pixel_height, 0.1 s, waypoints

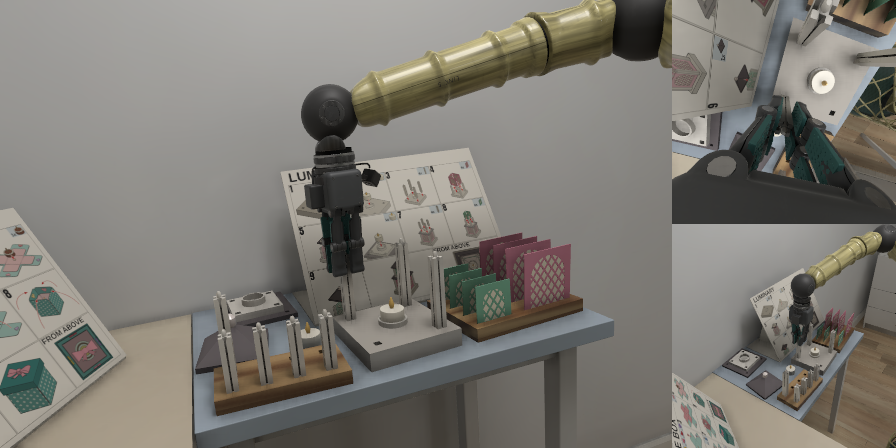R -8 208 717, 0 100 0, 35 1 -94, 15. Camera 335, -2 20 98, 99 10 0

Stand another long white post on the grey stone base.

R344262123500500500491
